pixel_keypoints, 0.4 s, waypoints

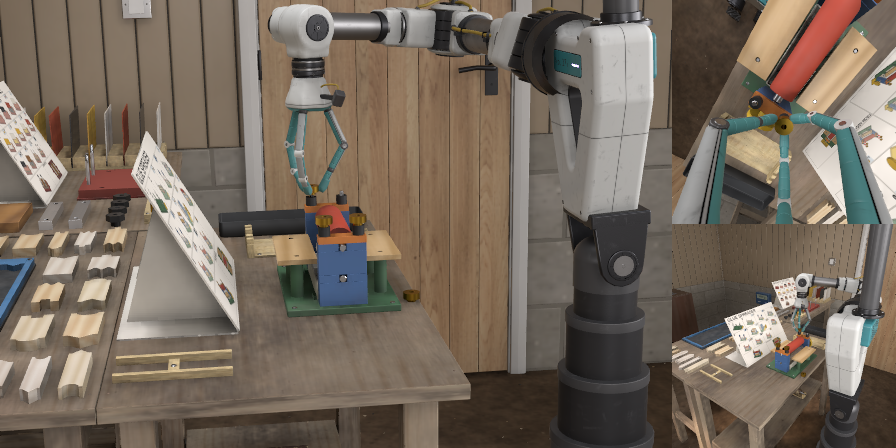R -45 -68 2056, 2 97 24, -98 7 -19, 23, tips 0 -18 199, 15 8 199, -16 10 199. Base. Camera 588, -2 -97 -24

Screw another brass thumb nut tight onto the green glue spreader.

R473347501482442499467444502t500507498i488495496m513492496 B500500500
